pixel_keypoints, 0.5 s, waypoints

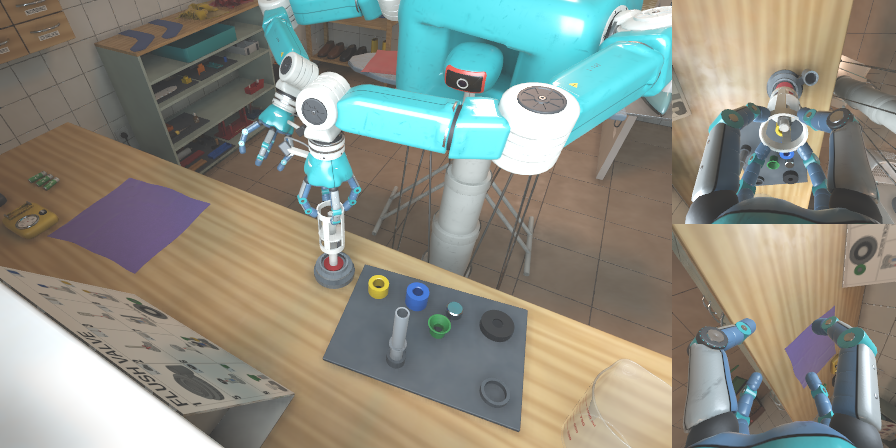R -177 -159 938, -44 86 26, -90 -40 -17, 81, tips 0 -48 123, 47 0 123, 0 47 123, -47 0 123. L -11 -30 735, 3 73 69, -26 -66 71, 45, tips 0 28 123, 29 0 123, 0 -30 123, -30 0 123. Camera 677, -3 -72 -69

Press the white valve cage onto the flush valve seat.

R446330499444412499407387500t500500500i500500500m500500500r500500500 L491424542491486529497512545t500484493i478501491m498523491r523501491
